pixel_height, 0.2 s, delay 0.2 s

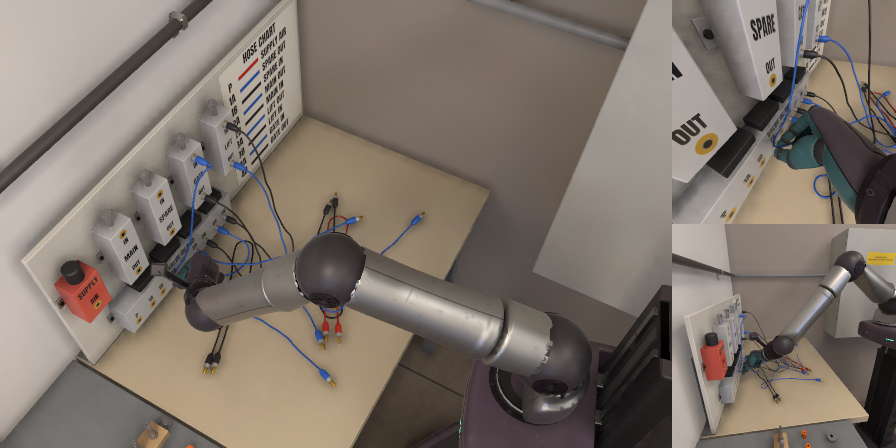R -323 1187 738, -60 77 21, 34 0 94, 0, tips 15 39 125, 17 54 126, 7 44 74, -10 40 66, -21 39 60. Base. Camera 1280, 0 80 59, 100 0 0

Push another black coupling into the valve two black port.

Rt500507499i501495498m500500500r500500499l500500500
